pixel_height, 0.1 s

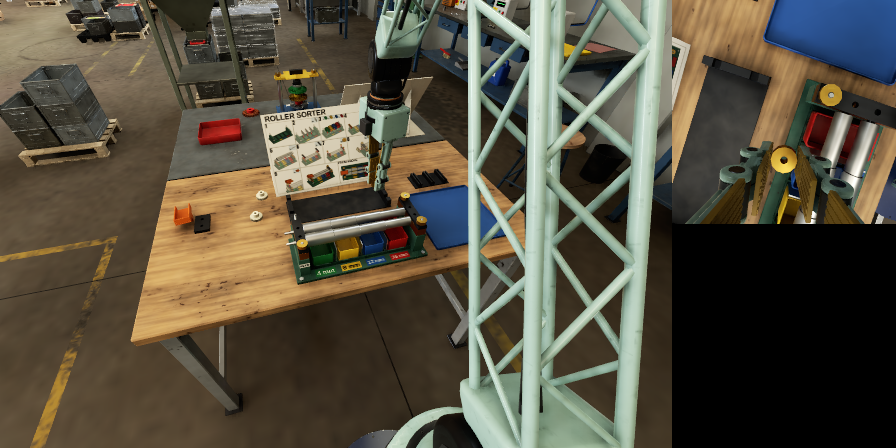R 125 548 743, 1 100 1, 43 0 -90, 29. Base. Head -15 45. Camera 738, 0 71 71, 100 0 0

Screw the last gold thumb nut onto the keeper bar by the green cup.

R360182193499471501491 E500500
